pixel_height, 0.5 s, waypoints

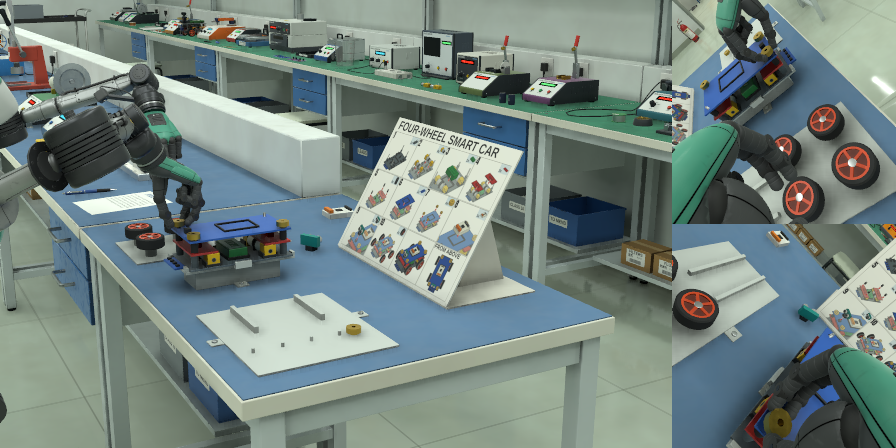R -303 470 1718, -1 100 0, 75 1 66, 17, tips 15 31 123, 24 62 125, 6 63 125, -10 41 57, -22 41 51. L -393 446 1998, 0 100 0, -45 0 89, 31, tips 15 -23 124, 24 -70 125, 6 -70 125, -10 -40 66, -22 -39 60. Base. Camera 583, 0 27 96, 100 1 0

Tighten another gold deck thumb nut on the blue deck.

R178219113500640499485t502513496i499494498m500494498r500503498l500500500 L155175137500500500499t500500500i500500500m500500500r500500499l501500500 B500500500
